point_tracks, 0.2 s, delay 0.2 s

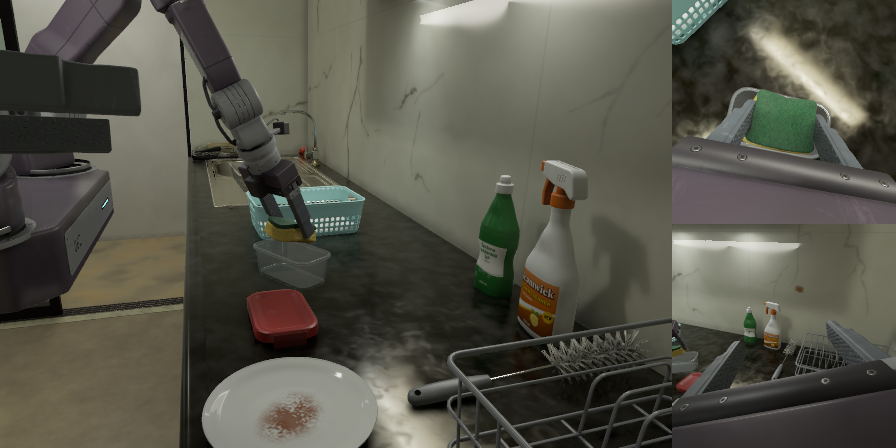R -149 -68 299, 84 -7 54, 54 -4 -84, 110. L -85 3 926, 30 77 57, 73 21 -65, 75. Camera 377, 2 -96 -29
0: (-166.0, 104.7, 0.235)
1: (90.6, 136.0, 0.354)
2: (115.2, 87.5, 0.244)
10: (268.5, 174.1, 0.857)
11: (308.1, 229.7, 0.895)
12: (276.0, 219.5, 0.957)

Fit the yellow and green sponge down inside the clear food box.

0: (-165.6, 104.7, 0.235)
1: (90.9, 136.2, 0.354)
2: (115.5, 87.5, 0.244)
10: (269.3, 201.2, 0.872)
11: (307.9, 254.8, 0.910)
12: (276.6, 243.3, 0.971)
